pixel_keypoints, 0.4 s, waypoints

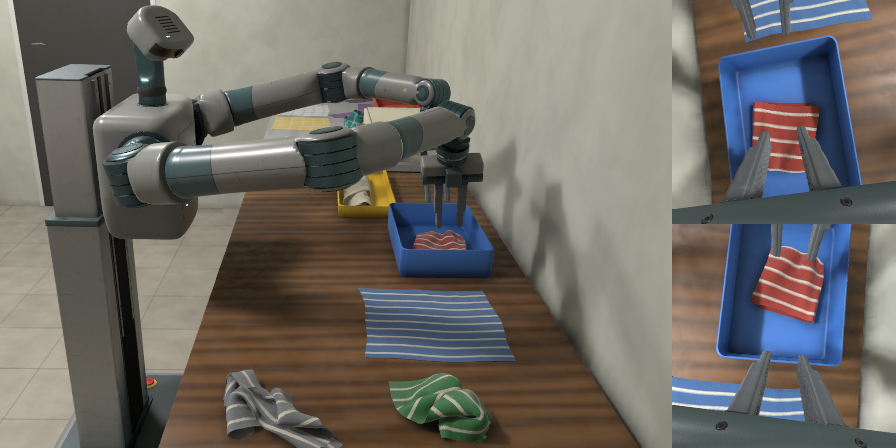R 259 -8 1455, 7 79 61, 100 -5 -5, 36. L 256 -67 1600, 7 99 10, -100 7 0, 36. Base. Camera 676, 2 -93 -37

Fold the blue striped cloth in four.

R613428500 L597387500589460500611458500 B498389499
